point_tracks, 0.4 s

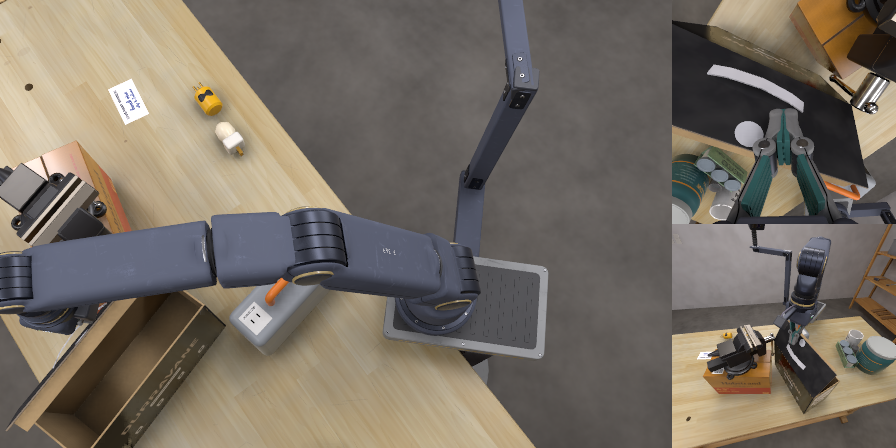R -337 118 879, -6 26 96, 15 -95 27, 0. Camera 1164, -1 -31 -95
0: (50.4, 298.1, 0.763)
1: (80.3, 319.1, 0.876)
2: (84.1, 304.3, 0.881)

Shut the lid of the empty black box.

0: (88.9, 323.6, 0.800)
1: (118.4, 345.2, 0.911)
2: (122.1, 330.3, 0.918)
